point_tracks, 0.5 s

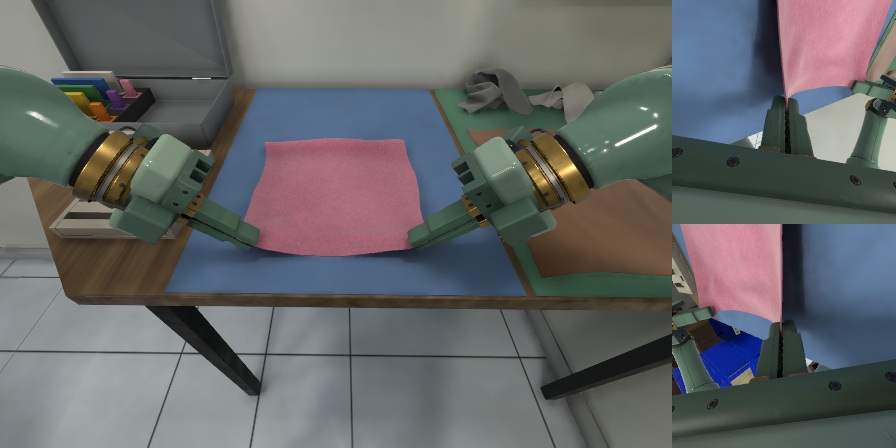R 102 16 333, -71 46 53, 71 48 52, 2. L -107 14 331, 71 46 53, 70 -47 -53, 2. Base. Head 0 49. Camera 295, 0 -66 -75
0: (529.2, 181.8, 0.269)
1: (415.5, 232.4, 0.327)
2: (425.6, 240.7, 0.339)
10: (133.4, 180.0, 0.267)
11: (249.5, 230.8, 0.325)
12: (239.7, 239.1, 0.336)
base: (0.000, 0.000, 0.000)
head: (0.000, 0.848)

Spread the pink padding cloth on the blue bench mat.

0: (534.9, 208.0, 0.261)
1: (417.9, 255.8, 0.320)
2: (427.3, 262.9, 0.330)
10: (128.6, 206.8, 0.260)
11: (247.5, 254.7, 0.318)
12: (238.3, 261.8, 0.329)
head: (0.000, 0.847)
